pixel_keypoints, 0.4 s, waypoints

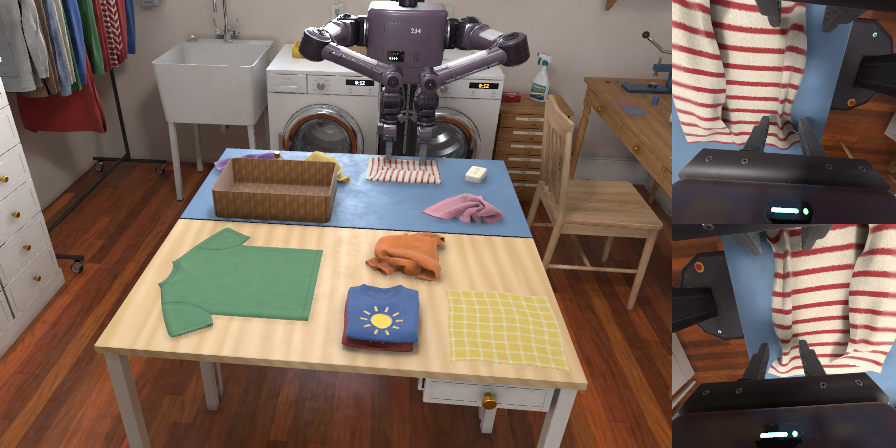R 193 -258 2056, 0 86 51, -9 51 -86, 42. L 315 -247 2040, 0 86 50, 9 -50 86, 41. Base. Camera 870, 0 -86 -51

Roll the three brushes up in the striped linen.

R553356503551396503551407503 L587358504
